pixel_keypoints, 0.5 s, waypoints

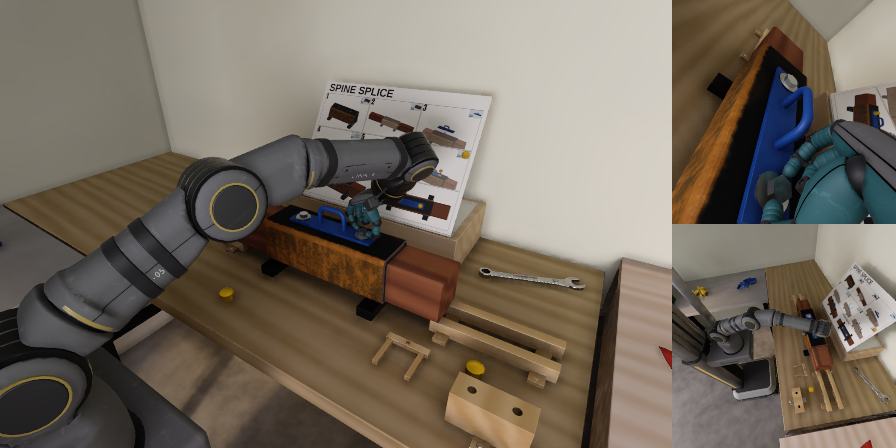R 54 21 778, 2 88 48, -58 -38 72, 14, tips 14 21 90, 14 58 91, 6 37 62. Base. Camera 1348, -2 -88 -48

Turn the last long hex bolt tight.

R527432501529519503522511499t500501500i500496500m500500500 B500500500
